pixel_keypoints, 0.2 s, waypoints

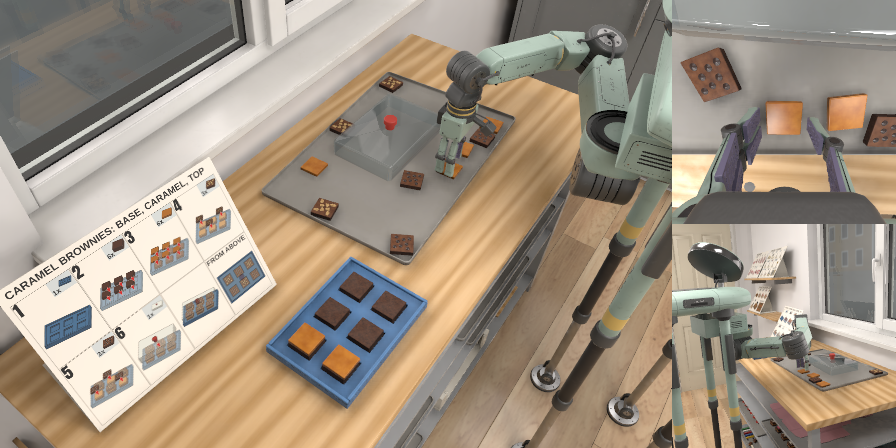R 279 -156 1423, 0 67 74, 55 -62 56, 60. Base. Camera 989, 0 -67 -74

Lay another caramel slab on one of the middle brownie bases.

R620350507606422507620395506 B500500500
